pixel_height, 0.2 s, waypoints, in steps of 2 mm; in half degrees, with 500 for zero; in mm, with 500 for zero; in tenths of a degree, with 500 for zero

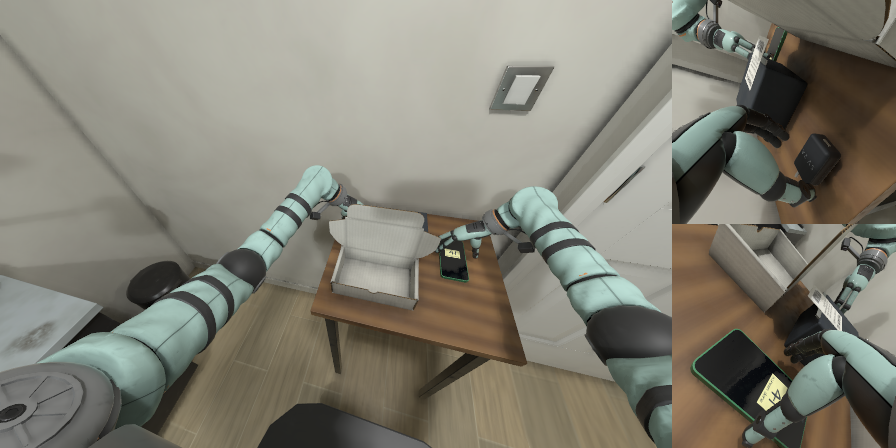R 317 520 388, 0 100 0, -96 0 26, 81, tips 13 -10 103, 18 89 104, 3 90 105. L 44 504 514, 8 94 33, -97 0 23, 56, tips 13 -5 105, 18 -73 106, 4 -74 105. Base. Camera 1352, -3 71 70, 100 4 0

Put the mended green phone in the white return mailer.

R455251416500501500500t500500500i500500500m500500500 L355219424500500500501t500500500i500500500m500500500 B500500500
